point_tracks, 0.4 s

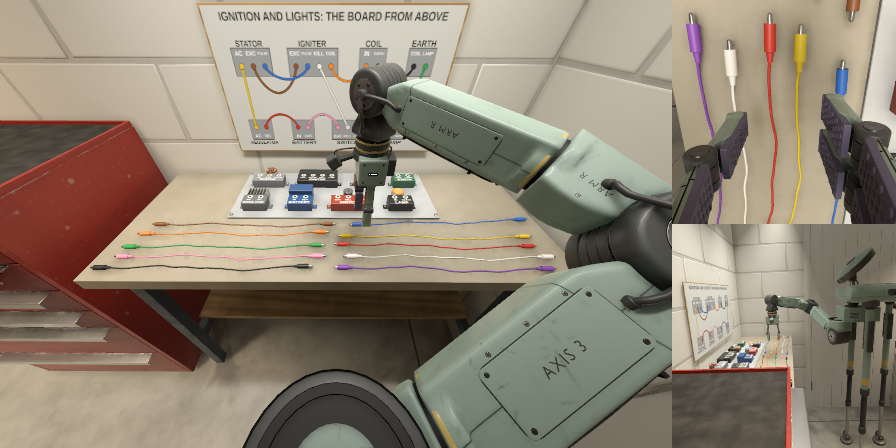R 68 -30 520, 0 73 68, 0 -68 73, 50. Base. Head 0 43. Camera 437, 0 -73 -68
0: (369.3, 162.5, 0.439)
1: (365.8, 220.0, 0.494)
2: (362.8, 200.8, 0.546)
base: (0.000, 0.000, 0.000)
head: (0.001, 0.750)

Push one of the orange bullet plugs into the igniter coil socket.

0: (324.5, 163.0, 0.461)
1: (325.7, 217.8, 0.517)
2: (326.4, 199.5, 0.569)
